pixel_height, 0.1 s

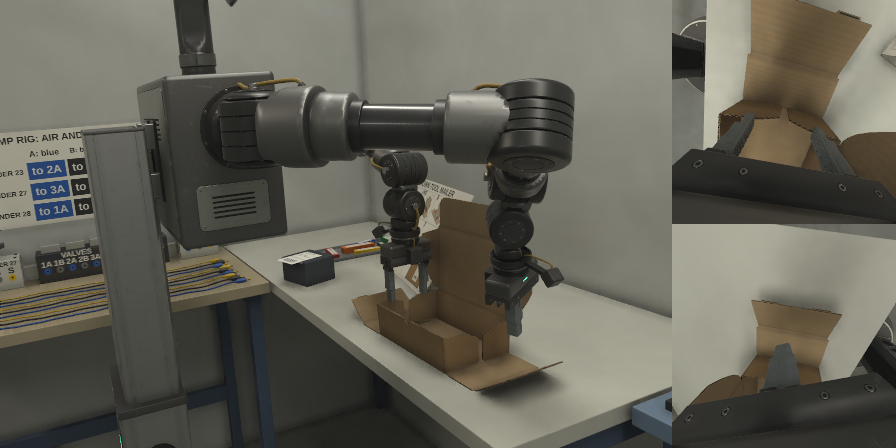R 292 429 1019, 9 98 18, -67 20 -72, 0. L 134 454 1330, 0 100 0, 88 0 47, 78. Base. Camera 540, -1 21 98, 100 7 0

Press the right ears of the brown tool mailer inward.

R524336099511471485500 L405297073500500500502 B500500500
